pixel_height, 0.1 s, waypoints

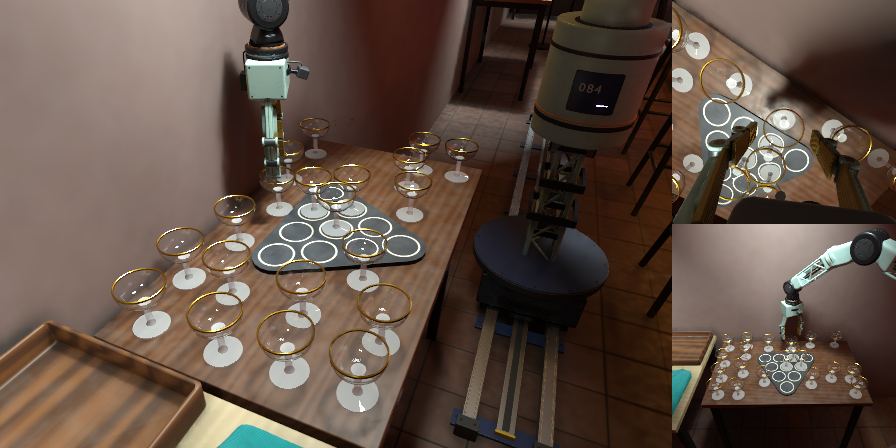R -145 500 997, 0 100 0, -2 0 100, 106. Base. Camera 647, 0 57 82, 100 0 0

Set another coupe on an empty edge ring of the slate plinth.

R276172108500500500500 B500500500
